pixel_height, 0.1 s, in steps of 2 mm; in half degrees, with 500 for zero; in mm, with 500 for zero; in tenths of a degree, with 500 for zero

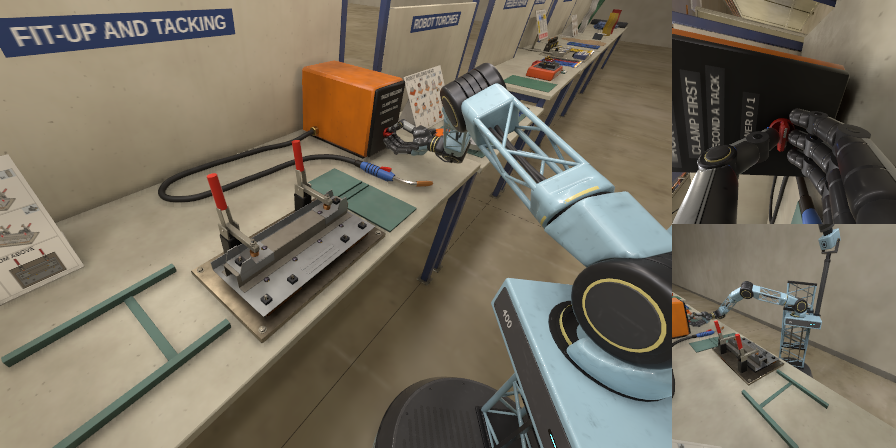R 265 527 1232, -75 11 65, 16 99 2, 11, tips 0 -18 174, 30 16 177, 0 16 177, -30 17 178. Base. Camera 1433, 3 64 77, 100 -5 0

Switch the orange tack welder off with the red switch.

R391133453529496476496t500503500i500500500m500500499r500499500 B500500500
